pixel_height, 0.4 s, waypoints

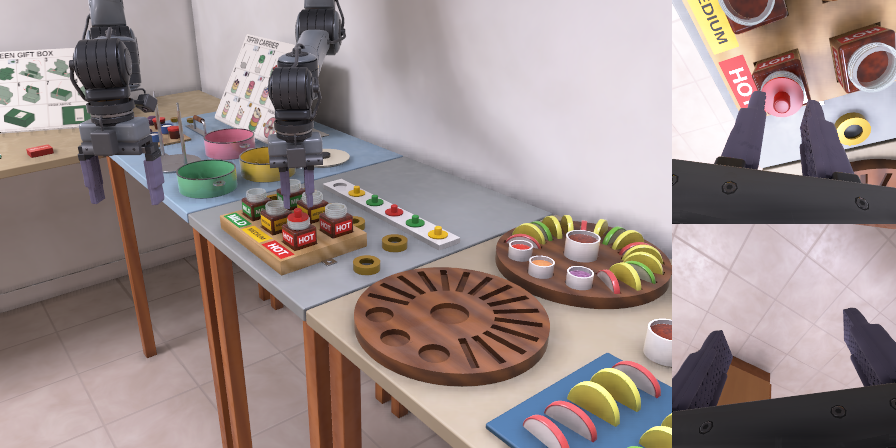R -349 377 953, 2 100 -5, 98 -2 -18, 94. L -84 454 1099, 0 100 0, 99 0 11, 31. Base. Camera 573, -1 42 91, 100 3 0

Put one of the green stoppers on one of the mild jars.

R126194195 L328186132500500500500 B500500500
